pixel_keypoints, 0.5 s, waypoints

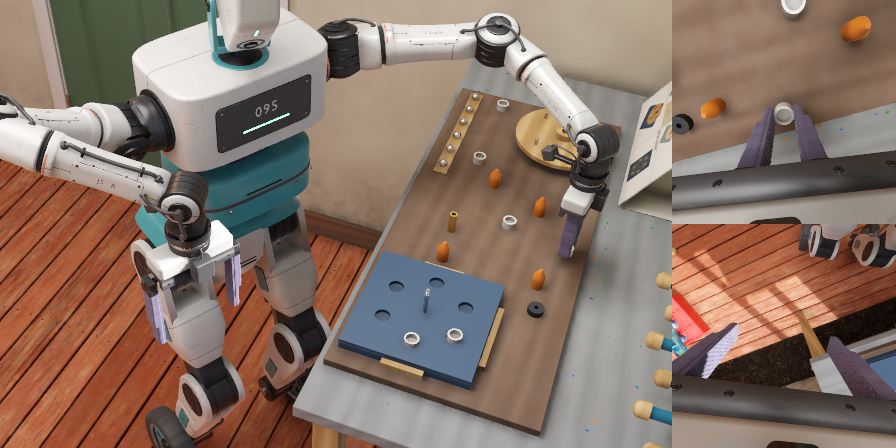R -229 150 1485, -4 73 68, 79 -40 47, 128. L 466 43 1818, -4 73 68, 50 -58 65, 26. Base. Camera 1312, 4 -73 -68

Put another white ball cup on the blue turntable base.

R356558500 L694460480687519479679537482 B500500500
